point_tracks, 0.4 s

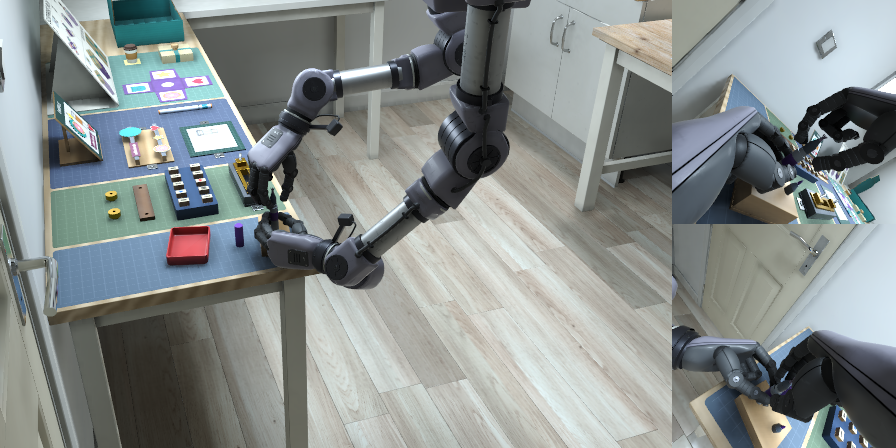R -117 -49 1465, -1 85 53, -78 33 -53, 22, tips 15 28 124, 22 66 125, 5 66 125, -11 40 66, -27 37 60. L -120 -11 1484, -34 -50 80, 94 -17 29, 10, tips 15 -34 124, 22 -59 126, 5 -59 125, -12 -43 55, -28 -40 51. Base. Camera 854, 1 -85 -53
0: (272.3, 141.5, 1.401)
1: (283.5, 194.1, 1.476)
2: (265.6, 201.0, 1.453)
3: (0.015, 0.028, 0.124)
4: (0.022, 0.066, 0.125)
5: (0.005, 0.066, 0.125)
6: (-0.011, 0.040, 0.066)
7: (-0.027, 0.037, 0.060)
10: (291.6, 249.8, 1.389)
11: (281.1, 216.0, 1.489)
12: (266.4, 218.6, 1.480)
13: (0.015, -0.034, 0.124)
14: (0.022, -0.059, 0.126)
15: (0.005, -0.059, 0.125)
16: (-0.012, -0.043, 0.055)
17: (-0.028, -0.040, 0.051)
base: (0.000, 0.000, 0.000)

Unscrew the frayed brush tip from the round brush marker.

0: (271.2, 141.2, 1.402)
1: (279.9, 194.9, 1.473)
2: (267.7, 199.6, 1.458)
3: (0.015, 0.036, 0.124)
4: (0.022, 0.059, 0.125)
5: (0.005, 0.059, 0.125)
6: (-0.012, 0.040, 0.065)
10: (292.0, 250.2, 1.389)
11: (279.0, 216.8, 1.488)
12: (269.2, 218.6, 1.482)
13: (0.019, -0.062, 0.113)
14: (0.021, -0.043, 0.119)
15: (0.005, -0.047, 0.119)
16: (-0.012, -0.043, 0.056)
17: (-0.027, -0.040, 0.050)
